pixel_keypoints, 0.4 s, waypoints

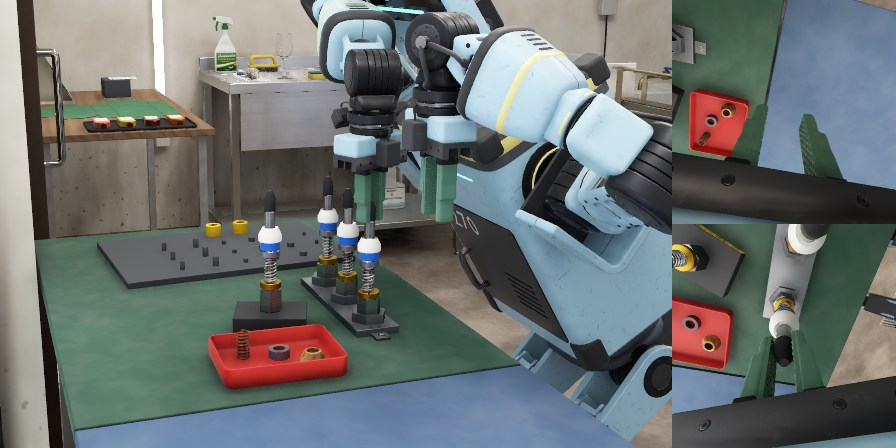R 50 -17 1439, -1 97 26, 71 -17 69, 17. L 128 -20 1215, -1 97 25, 34 24 -91, 32. Base. Camera 531, 1 -97 -25

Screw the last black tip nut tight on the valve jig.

R534363500526486494540477505 L603334500 B500500500
